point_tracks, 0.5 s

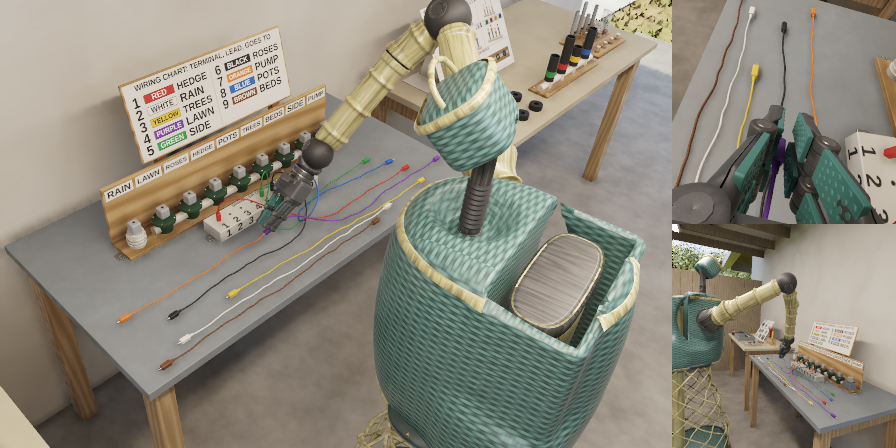R -185 -6 1873, -59 80 10, -63 -53 57, 12. Base. Camera 1355, 5 -76 -65
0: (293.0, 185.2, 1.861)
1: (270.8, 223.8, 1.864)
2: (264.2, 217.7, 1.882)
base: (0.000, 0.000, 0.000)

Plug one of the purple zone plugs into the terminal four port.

0: (274.2, 158.0, 1.841)
1: (260.9, 197.5, 1.884)
2: (257.4, 193.6, 1.897)
